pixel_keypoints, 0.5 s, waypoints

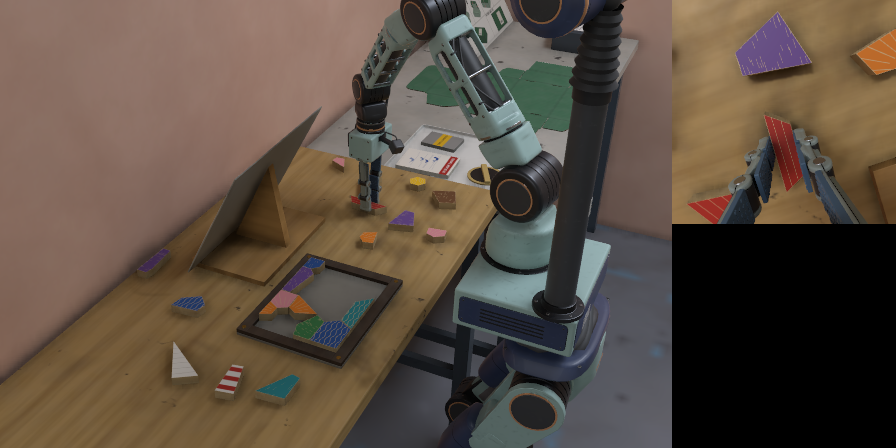R 79 -59 2053, 1 85 53, -53 46 -72, 25. Base. Camera 1086, -1 -84 -54

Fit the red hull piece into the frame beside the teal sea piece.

R532385494536448493528459495 B500500500
